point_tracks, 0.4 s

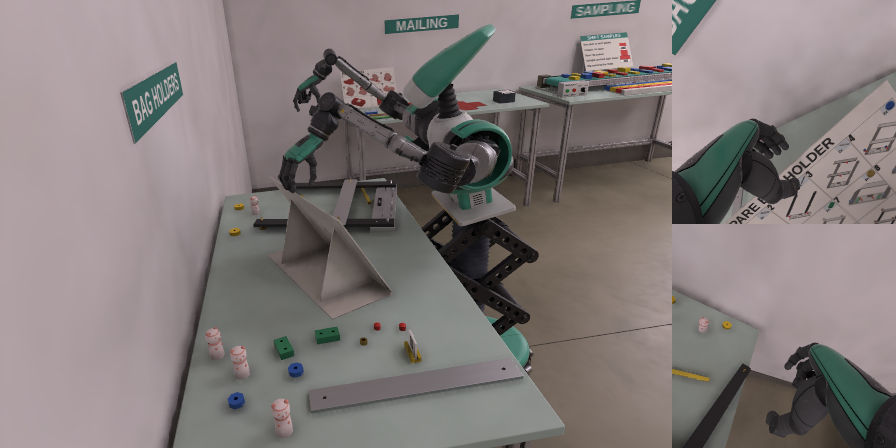R -115 -475 1891, 7 90 42, -99 0 15, 45, tips 14 6 122, 15 88 123, 6 44 74, -10 40 66, -22 40 59. L -95 -107 1231, 7 90 42, 92 -22 32, 44, tips 15 -17 125, 21 -76 125, 4 -76 125, -12 -77 122, -27 -79 109. Base. Camera 717, -7 -90 -43
0: (304.2, 77.5, 1.840)
1: (314.8, 107.4, 1.886)
2: (299.2, 108.1, 1.896)
3: (0.014, 0.006, 0.122)
4: (0.015, 0.088, 0.123)
5: (0.006, 0.044, 0.074)
6: (-0.010, 0.040, 0.066)
7: (-0.022, 0.040, 0.059)
10: (294.8, 139.2, 1.181)
11: (310.8, 180.8, 1.241)
12: (288.2, 185.4, 1.221)
13: (0.015, -0.017, 0.125)
14: (0.021, -0.076, 0.125)
15: (0.004, -0.076, 0.125)
16: (-0.012, -0.077, 0.122)
17: (-0.027, -0.079, 0.109)
base: (0.000, 0.000, 0.000)

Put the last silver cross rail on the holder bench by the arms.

0: (304.2, 77.5, 1.840)
1: (314.8, 107.4, 1.886)
2: (299.3, 108.0, 1.896)
3: (0.013, 0.005, 0.122)
4: (0.015, 0.087, 0.123)
7: (-0.021, 0.039, 0.059)
10: (296.0, 143.8, 1.186)
11: (310.9, 185.1, 1.246)
12: (289.9, 189.4, 1.227)
13: (0.015, -0.021, 0.124)
14: (0.021, -0.074, 0.125)
16: (-0.012, -0.075, 0.122)
17: (-0.027, -0.077, 0.109)
